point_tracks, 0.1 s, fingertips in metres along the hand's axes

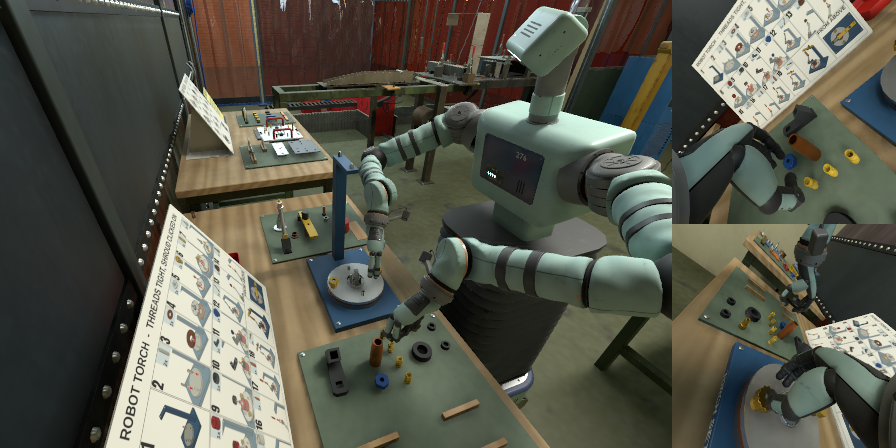R 102 120 831, -4 88 47, -22 45 -86, 20, tips 20 30 101, 20 64 105, 6 63 105. L 135 230 638, -1 84 55, 87 -26 42, 12, tips 14 -22 90, 14 -56 91, 5 -37 62. Base. Camera 624, 1 -84 -55
0: (378.0, 228.9, 0.775)
1: (374.0, 263.7, 0.849)
2: (372.3, 272.4, 0.814)
3 thumb: (0.020, 0.030, 0.101)
4 index: (0.020, 0.064, 0.105)
5 middle: (0.006, 0.063, 0.105)
10: (409.3, 293.4, 0.572)
11: (406.8, 331.7, 0.644)
12: (394.6, 338.2, 0.631)
13 thumb: (0.014, -0.022, 0.090)
14 index: (0.014, -0.056, 0.091)
15 middle: (0.005, -0.037, 0.062)
base: (0.000, 0.000, 0.000)

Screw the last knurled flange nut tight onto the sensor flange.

0: (378.5, 230.8, 0.781)
1: (375.3, 261.2, 0.870)
2: (372.7, 277.2, 0.809)
3 thumb: (0.013, -0.002, 0.104)
4 index: (0.020, 0.063, 0.105)
10: (409.1, 293.0, 0.572)
11: (406.7, 331.3, 0.645)
12: (394.4, 337.8, 0.631)
15 middle: (0.005, -0.036, 0.062)
